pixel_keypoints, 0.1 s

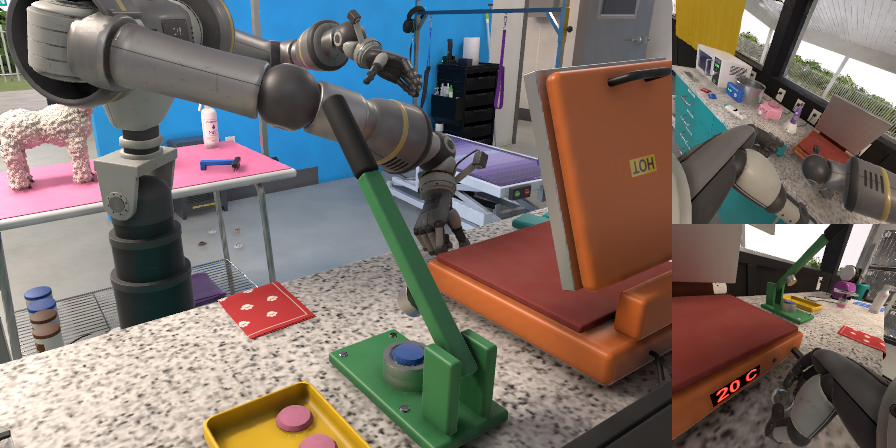R 200 56 905, 43 90 1, -60 29 -75, 13, tips 14 21 91, 15 55 92, 5 37 60, -8 34 53, -17 33 48. L 112 -283 1106, -9 74 -66, -100 -9 4, 81, tips 13 10 103, 18 -89 104, 3 -90 105, -11 -90 102, -24 -88 86. Camera 390, -2 -93 -36

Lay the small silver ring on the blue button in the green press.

R581436491615533486609539496t500503499i501495499m500500498r500500498l500500498 L556240500
